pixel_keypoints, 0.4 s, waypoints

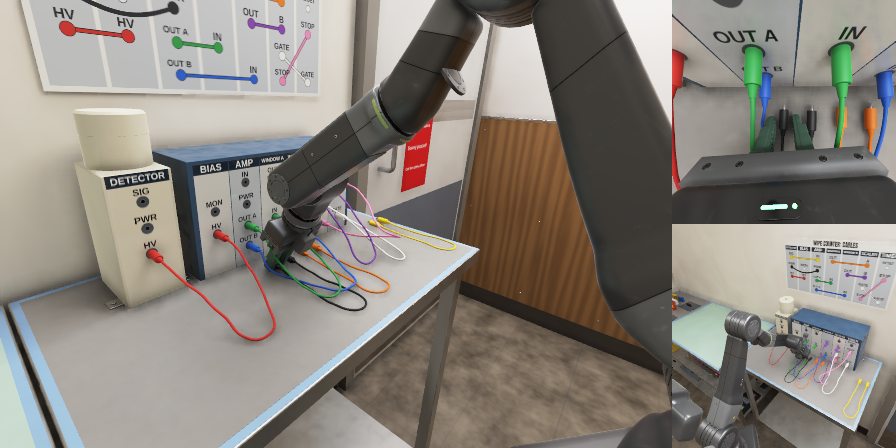R -123 77 704, -43 69 58, 60 -26 76, 23. Base. Camera 345, 3 -93 -36

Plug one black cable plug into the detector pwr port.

R461495500436558513443552488 B500500500
